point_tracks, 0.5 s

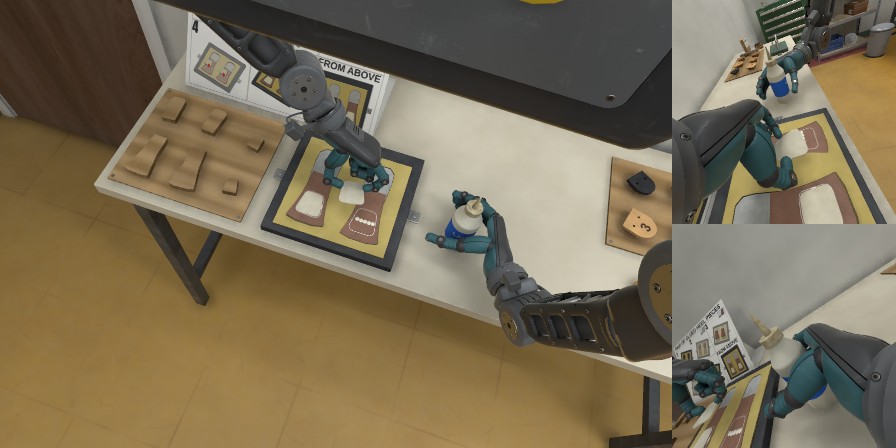R 196 -12 852, -79 -36 49, 56 -73 38, 83, tips 14 -2 124, 21 96 126, 4 96 125, -12 97 121. L 29 -61 864, -11 68 73, -99 -14 -1, 20, tips 17 -23 107, 17 -71 108, 6 -44 66, -10 -41 58. Base. Camera 793, 5 -46 -88
0: (511.8, 241.9, 0.794)
1: (431.6, 237.9, 0.833)
2: (459.3, 195.7, 0.872)
3: (0.014, -0.002, 0.124)
4: (0.021, 0.096, 0.126)
5: (0.004, 0.096, 0.125)
6: (-0.012, 0.097, 0.121)
10: (361.0, 134.7, 0.776)
11: (340.2, 187.3, 0.863)
12: (362.1, 190.5, 0.864)
13: (0.017, -0.023, 0.107)
14: (0.017, -0.071, 0.108)
15: (0.006, -0.044, 0.066)
16: (-0.010, -0.041, 0.058)
base: (0.000, 0.000, 0.000)

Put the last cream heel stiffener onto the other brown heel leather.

0: (512.1, 241.8, 0.794)
1: (431.8, 238.0, 0.833)
2: (459.5, 195.7, 0.872)
3: (0.015, -0.002, 0.124)
10: (380.7, 161.2, 0.786)
11: (355.9, 209.4, 0.873)
12: (374.9, 215.7, 0.870)
13: (0.017, -0.026, 0.106)
14: (0.018, -0.068, 0.107)
15: (0.006, -0.044, 0.067)
16: (-0.010, -0.041, 0.059)
